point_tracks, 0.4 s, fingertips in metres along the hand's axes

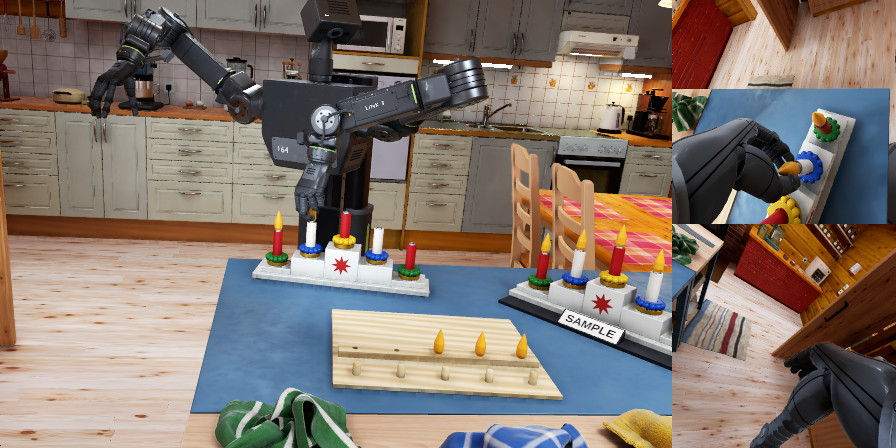R -490 -252 1335, -7 96 27, -42 21 -88, 81, tips 13 -10 103, 18 89 104, 3 90 105, -11 90 102, -24 88 86. L -52 -25 1305, 15 82 56, 53 -54 65, 13, tips 13 -27 104, 19 -52 105, 5 -52 104, -8 -34 48, -18 -34 44. Base. Camera 480, 7 -96 -26
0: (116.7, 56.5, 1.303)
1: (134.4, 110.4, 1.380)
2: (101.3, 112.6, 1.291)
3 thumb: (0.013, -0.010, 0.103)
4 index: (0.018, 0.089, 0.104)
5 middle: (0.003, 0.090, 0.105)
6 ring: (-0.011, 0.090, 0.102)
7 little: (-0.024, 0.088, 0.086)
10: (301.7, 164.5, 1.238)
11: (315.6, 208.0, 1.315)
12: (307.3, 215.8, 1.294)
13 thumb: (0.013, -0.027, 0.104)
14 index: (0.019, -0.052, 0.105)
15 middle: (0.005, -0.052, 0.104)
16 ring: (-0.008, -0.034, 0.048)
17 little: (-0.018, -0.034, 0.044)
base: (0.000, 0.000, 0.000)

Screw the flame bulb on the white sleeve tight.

0: (116.5, 56.5, 1.303)
1: (134.2, 110.5, 1.379)
2: (101.1, 112.6, 1.291)
10: (292.6, 160.5, 1.280)
11: (314.4, 210.9, 1.303)
12: (305.9, 213.3, 1.307)
13 thumb: (0.014, -0.042, 0.099)
14 index: (0.018, -0.048, 0.103)
15 middle: (0.005, -0.047, 0.102)
16 ring: (-0.008, -0.035, 0.048)
17 little: (-0.018, -0.035, 0.043)
